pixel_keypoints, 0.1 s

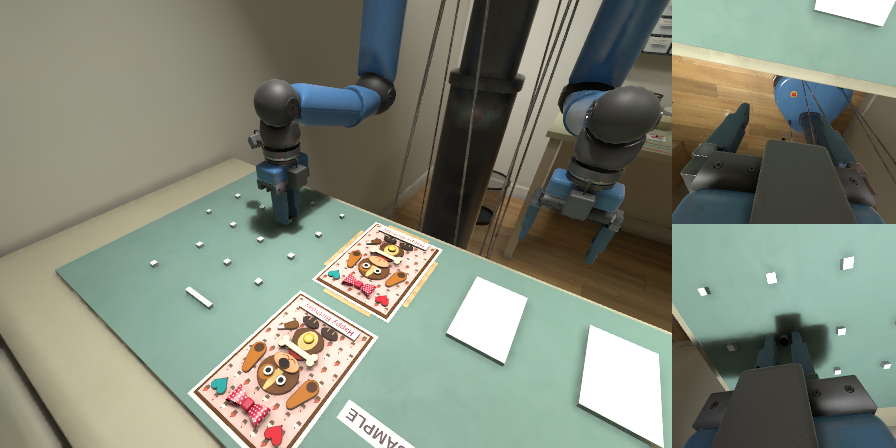R -100 -22 689, 0 80 59, -58 48 -66, 23. L 387 32 586, -1 81 59, -80 -36 47, 94. Base. Camera 423, 1 -81 -59

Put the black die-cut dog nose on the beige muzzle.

R446404501456479494446489508
